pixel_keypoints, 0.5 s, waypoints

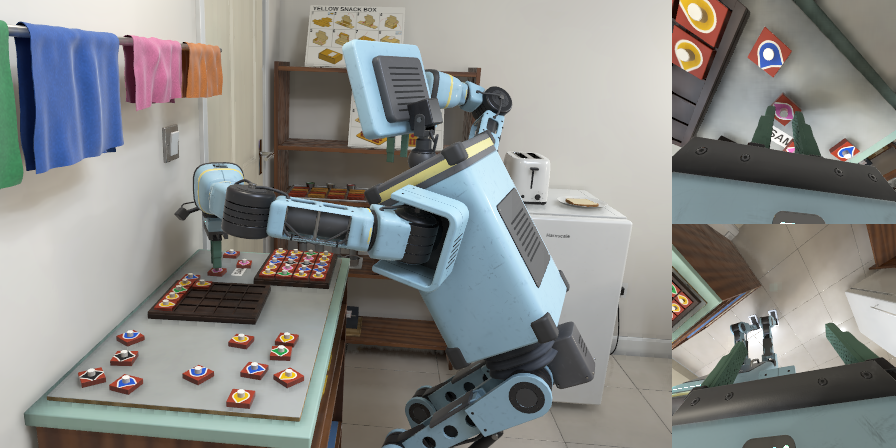R 186 -208 1738, -3 96 27, 43 -23 87, 110. L -304 94 1452, -3 96 27, -32 -26 91, 26. Base. Camera 1392, 3 -96 -27

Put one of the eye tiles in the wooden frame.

R562337500 L379493503379557500381565505 B500500500
